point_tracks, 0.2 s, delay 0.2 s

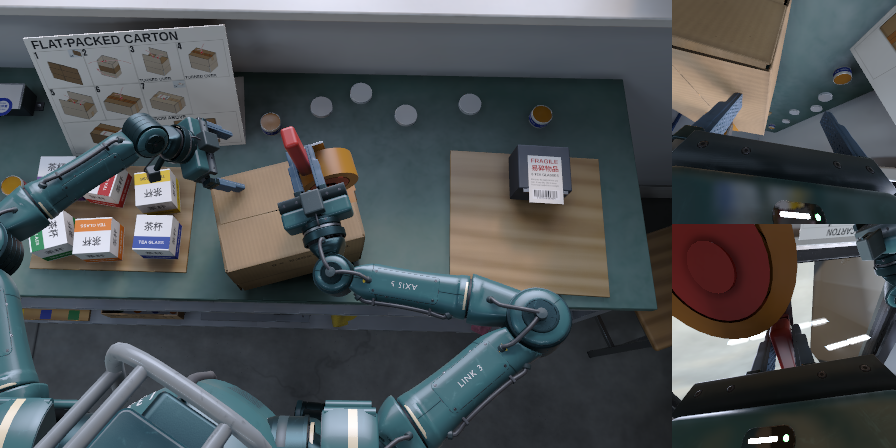R -58 -112 931, -28 -92 26, -95 30 5, 22. L -211 -127 1134, 55 11 83, -26 -92 30, 110. Base. Camera 1265, 0 -30 -95
0: (319.3, 222.3, 0.900)
1: (311.8, 151.4, 0.930)
2: (287.8, 159.1, 0.932)
10: (184.3, 146.1, 1.034)
11: (223.6, 131.8, 1.153)
12: (237.0, 188.6, 1.114)
base: (0.000, 0.000, 0.000)

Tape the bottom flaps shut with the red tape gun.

0: (281.1, 233.2, 0.902)
1: (268.4, 163.8, 0.931)
2: (257.3, 168.5, 0.937)
10: (185.5, 147.8, 1.038)
11: (224.2, 133.0, 1.158)
12: (237.7, 189.9, 1.119)
